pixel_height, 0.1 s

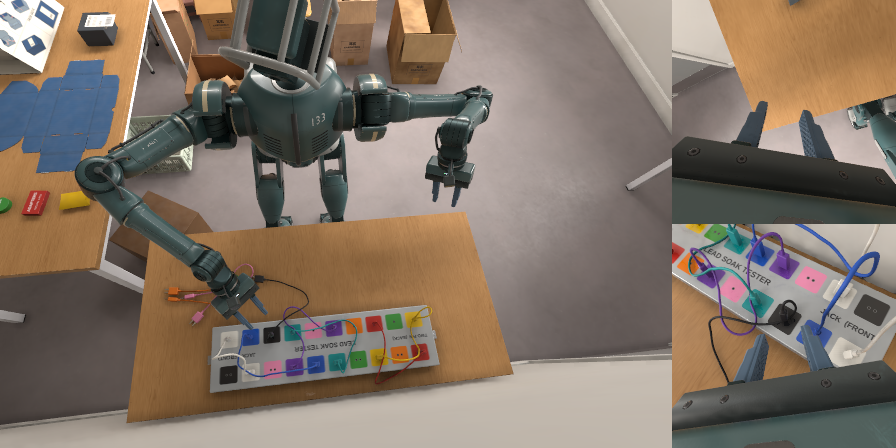R -181 931 130, 46 75 -47, -65 -7 -75, 43. L 336 789 432, 16 93 -33, -85 30 44, 42. Base. Camera 1045, 4 91 41, 100 -4 0

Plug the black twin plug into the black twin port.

R251309129505494516500 L444198256
